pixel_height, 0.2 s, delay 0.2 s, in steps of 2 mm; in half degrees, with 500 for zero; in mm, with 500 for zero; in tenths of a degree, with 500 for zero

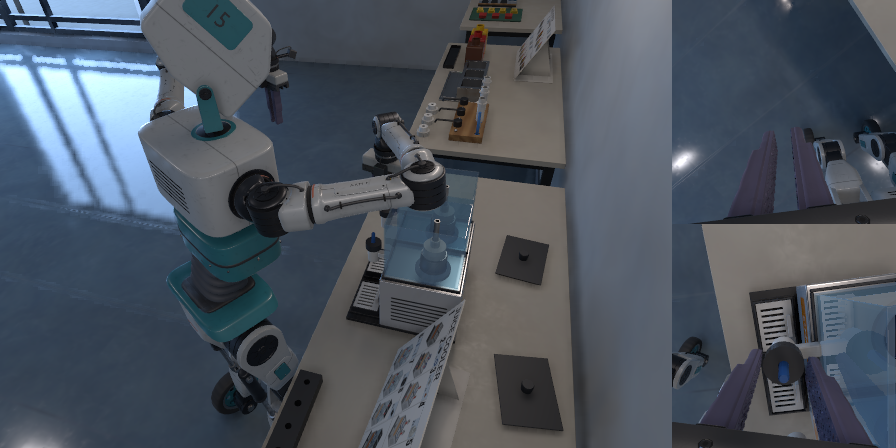R 93 832 1080, 0 100 0, 82 0 -57, 47. L -240 710 1425, 0 100 -1, 65 0 -76, 16. Base. Camera 1809, -4 63 77, 100 6 0

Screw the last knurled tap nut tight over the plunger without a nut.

R386206489500401500500 B500500500
